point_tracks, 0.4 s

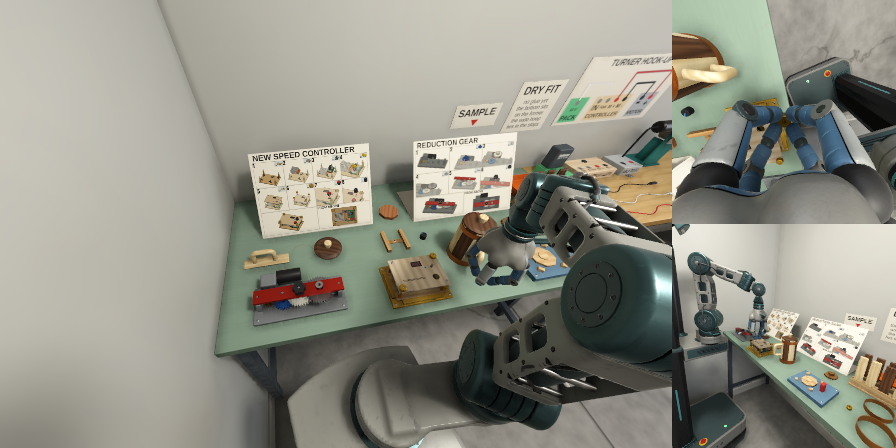R 376 130 630, 1 70 72, -72 50 -48, 14, tips 0 -16 158, 16 0 157, 0 17 158, -17 0 158. Base. Camera 698, 0 -70 -71
0: (506.4, 244.2, 0.544)
1: (486.4, 270.4, 0.638)
2: (480.5, 278.5, 0.622)
3: (0.000, -0.016, 0.158)
4: (0.016, 0.000, 0.157)
5: (0.000, 0.017, 0.158)
6: (-0.017, 0.000, 0.158)
base: (0.000, 0.000, 0.000)

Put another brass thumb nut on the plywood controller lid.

0: (474.2, 234.1, 0.581)
1: (457.7, 261.7, 0.672)
2: (454.6, 266.4, 0.661)
3: (0.000, -0.006, 0.153)
4: (0.005, 0.000, 0.151)
5: (0.000, 0.004, 0.151)
6: (-0.003, 0.000, 0.151)
